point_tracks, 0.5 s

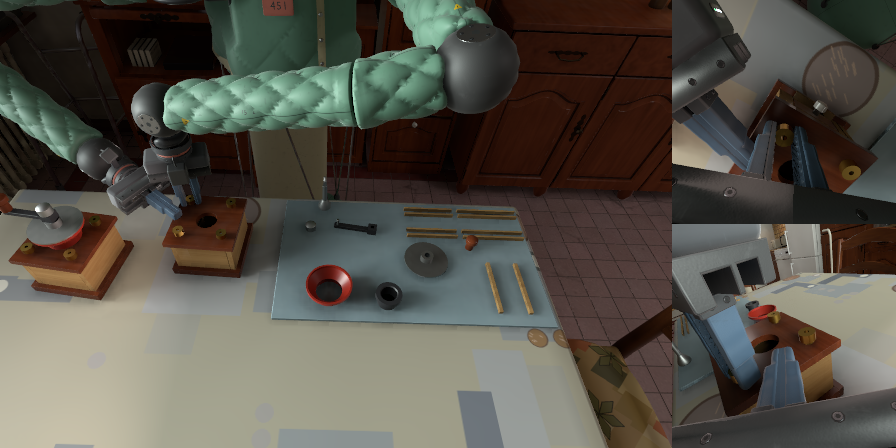R -325 -24 812, 82 54 -19, -54 62 -57, 0. L -301 -53 833, -3 66 75, 97 -17 19, 17. Base. Camera 716, 3 -66 -75
0: (130.4, 180.1, 0.835)
1: (177.1, 208.3, 0.818)
2: (169.4, 214.3, 0.806)
10: (173.8, 151.1, 0.743)
11: (198.7, 195.7, 0.837)
12: (179.9, 198.6, 0.829)
base: (0.000, 0.000, 0.000)

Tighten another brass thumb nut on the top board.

0: (130.4, 182.7, 0.839)
1: (177.2, 211.9, 0.826)
2: (169.6, 218.0, 0.814)
10: (173.7, 151.3, 0.743)
11: (192.9, 201.0, 0.827)
12: (185.9, 193.6, 0.840)
